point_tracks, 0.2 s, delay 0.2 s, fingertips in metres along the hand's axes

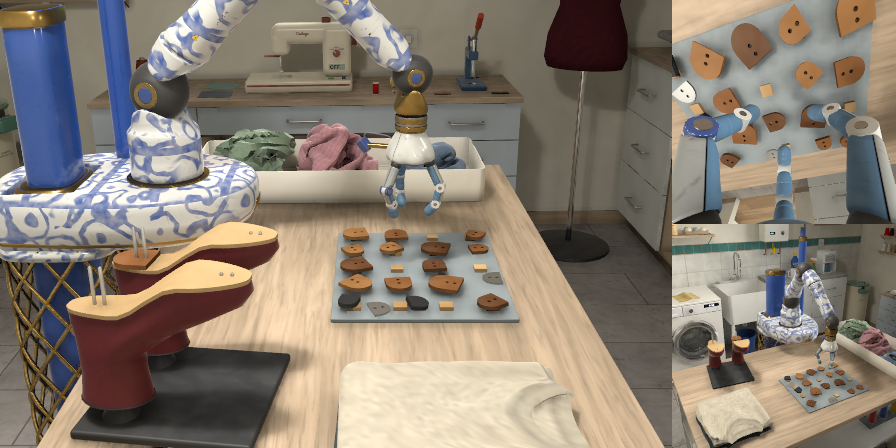R 139 -34 1505, 0 94 35, 73 -24 64, 62, tips 0 -39 146, 34 19 146, -33 20 147. Base. Camera 637, -2 -93 -36
0: (409.3, 144.4, 1.462)
1: (392.6, 210.1, 1.479)
2: (421.5, 200.4, 1.531)
3 thumb: (0.000, -0.039, 0.146)
4 index: (0.034, 0.019, 0.146)
5 middle: (-0.033, 0.020, 0.147)
base: (0.000, 0.000, 0.000)

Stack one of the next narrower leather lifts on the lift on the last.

0: (434.6, 165.9, 1.524)
1: (418.6, 228.7, 1.542)
2: (446.2, 218.5, 1.593)
3 thumb: (0.000, -0.039, 0.147)
4 index: (0.034, 0.019, 0.147)
